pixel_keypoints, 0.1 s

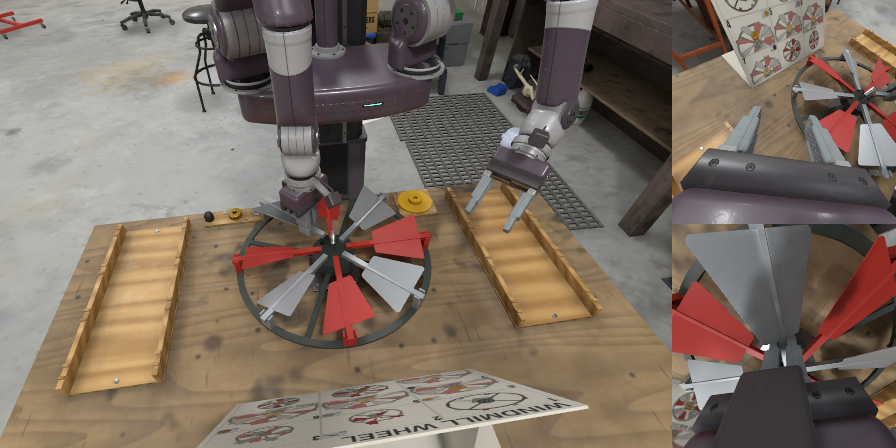R -61 4 797, 2 70 71, 60 -58 55, 11. L 283 -14 674, -51 86 4, -75 -46 48, 62. Base. Camera 672, -2 -70 -71

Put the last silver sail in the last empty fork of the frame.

R467438501468506505474497497 L685403500
